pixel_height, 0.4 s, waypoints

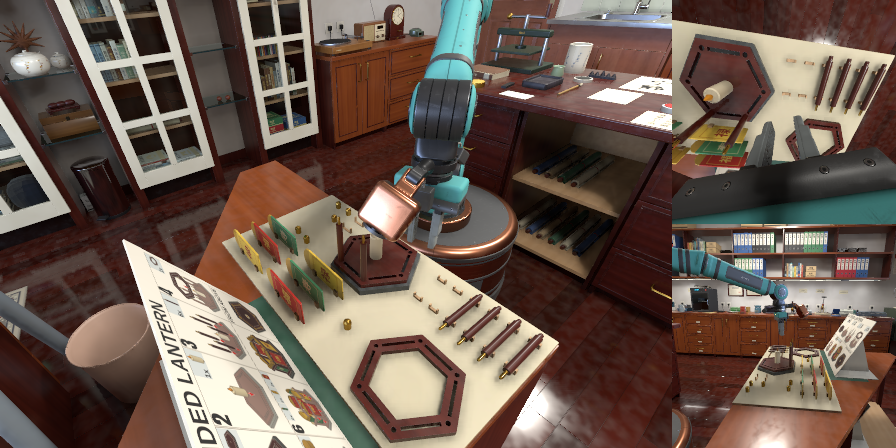R 135 383 478, -5 100 -7, 84 0 -54, 28. Base. Camera 546, -3 58 81, 100 5 0

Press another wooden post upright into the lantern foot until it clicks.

R459284099540535465500
